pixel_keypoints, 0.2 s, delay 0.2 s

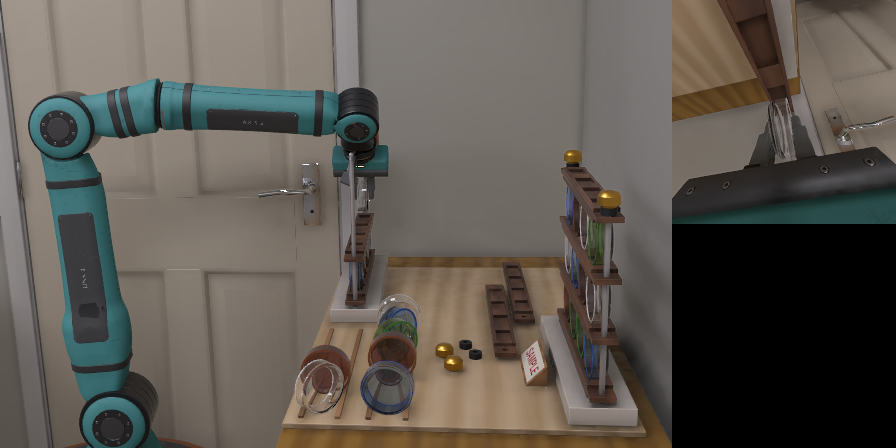R 58 -66 1851, 8 63 77, -99 0 10, 22. Camera 560, -3 -97 -23

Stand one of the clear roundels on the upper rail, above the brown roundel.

R523404501531462502521463501
